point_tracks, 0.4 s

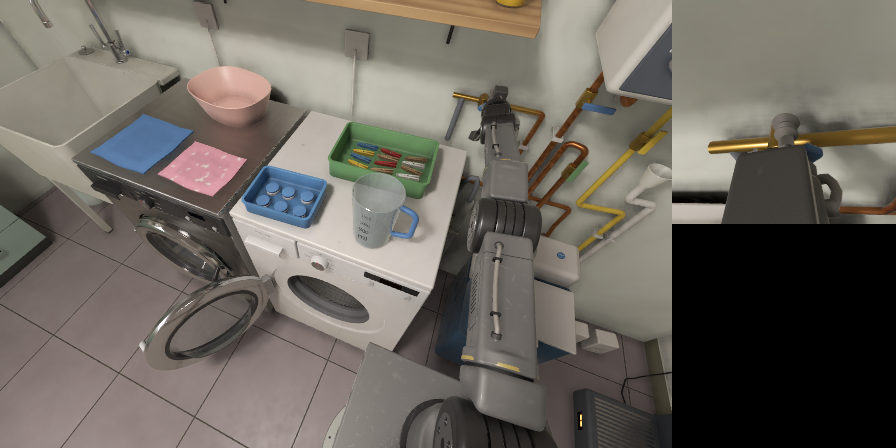R 457 -384 854, 29 -75 60, 96 24 -17, 40. Camera 1528, 0 -59 -81
0: (494.9, 111.6, 0.783)
1: (482.7, 88.1, 0.859)
2: (504.5, 91.4, 0.849)

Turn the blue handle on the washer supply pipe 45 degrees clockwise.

0: (500.0, 116.8, 0.788)
1: (486.8, 93.2, 0.865)
2: (508.4, 96.5, 0.856)
